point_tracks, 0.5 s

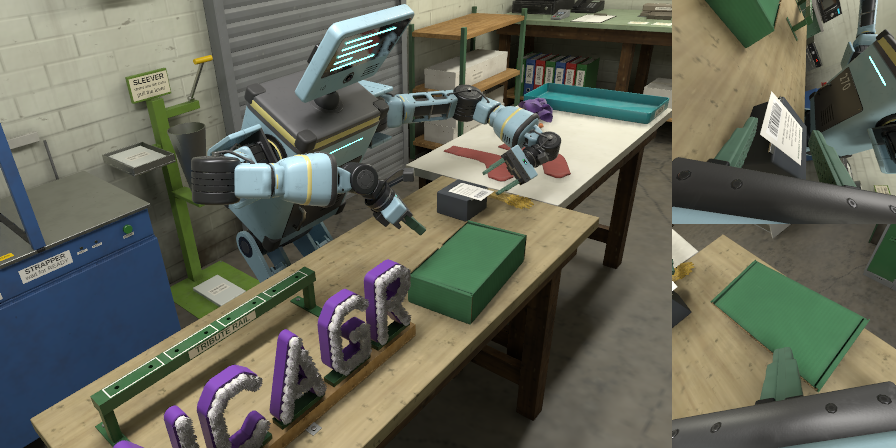R 197 11 1321, 72 54 45, 21 45 -87, 0. L 479 -129 1695, -84 53 -12, -54 -84 6, 63. Base. Camera 829, -7 -88 -47
0: (383.9, 199.6, 1.267)
1: (416.8, 225.8, 1.329)
2: (419.6, 229.6, 1.312)
10: (524.2, 160.3, 1.709)
11: (485.1, 169.2, 1.698)
12: (500.1, 191.9, 1.693)
base: (0.000, 0.000, 0.000)

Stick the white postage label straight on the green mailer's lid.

0: (384.0, 199.6, 1.267)
1: (416.8, 225.8, 1.329)
2: (419.7, 229.7, 1.312)
10: (517.6, 164.7, 1.707)
11: (478.4, 173.7, 1.695)
12: (493.4, 196.4, 1.690)
